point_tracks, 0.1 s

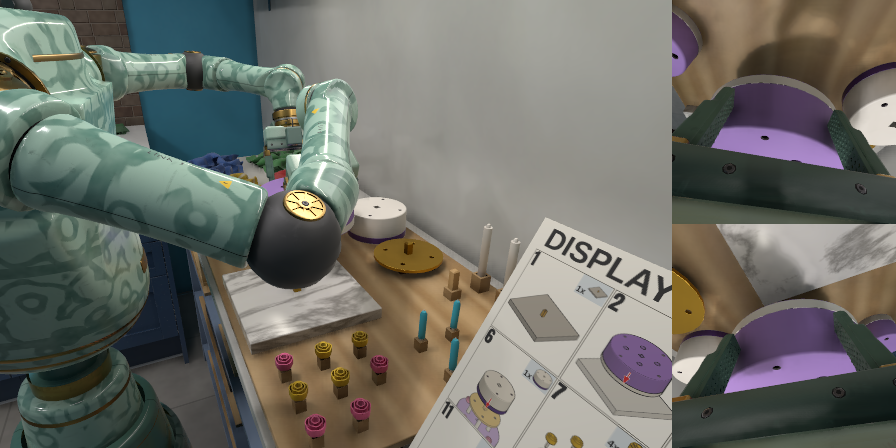R -32 -16 778, -9 72 69, -96 13 -26, 92. L -86 -89 946, 11 99 6, 96 -12 26, 91. Base. Camera 431, -1 -91 -40
0: (322.2, 158.5, 0.696)
1: (347.0, 210.3, 0.793)
2: (286.4, 217.8, 0.763)
10: (288.9, 126.2, 0.938)
11: (320.0, 179.5, 0.960)
12: (269.5, 184.4, 0.931)
base: (0.000, 0.000, 0.000)

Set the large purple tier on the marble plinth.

0: (327.9, 153.6, 0.655)
1: (353.2, 208.0, 0.753)
2: (289.7, 215.7, 0.724)
10: (292.9, 121.4, 0.894)
11: (325.8, 177.2, 0.914)
12: (273.1, 182.5, 0.886)
